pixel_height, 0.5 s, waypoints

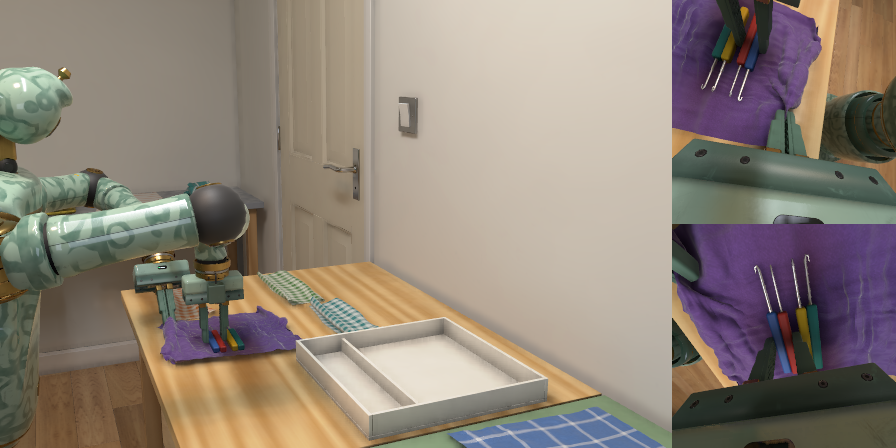R -241 503 1308, -1 100 0, 94 1 35, 24. L -346 497 1382, 24 79 -56, -92 -1 -40, 2. Base. Camera 521, 0 21 98, 100 1 0

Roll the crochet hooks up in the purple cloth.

R219333019500500500497 L168319024500500500502 B500500500
